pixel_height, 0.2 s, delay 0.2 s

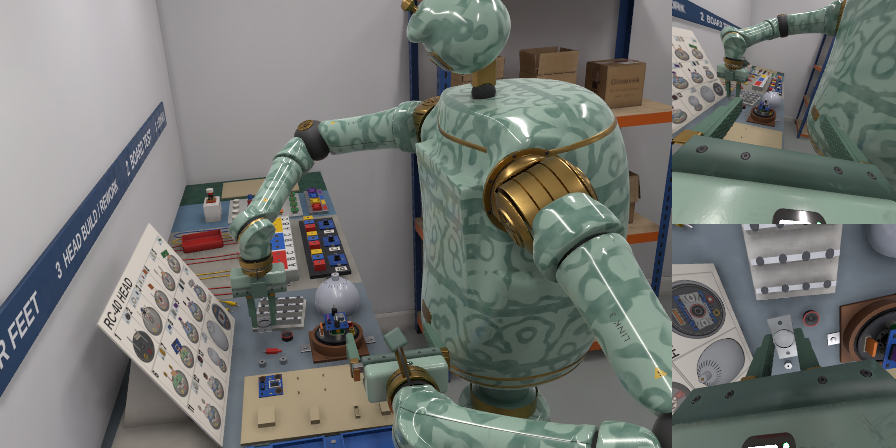R -200 660 1121, 0 100 1, 99 0 13, 29. L 47 510 790, -13 1 99, 99 0 13, 110. Base. Camera 718, -3 37 93, 100 7 0

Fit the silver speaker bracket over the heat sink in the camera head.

R307301103500500499494 L389336208500500500500 B500500500
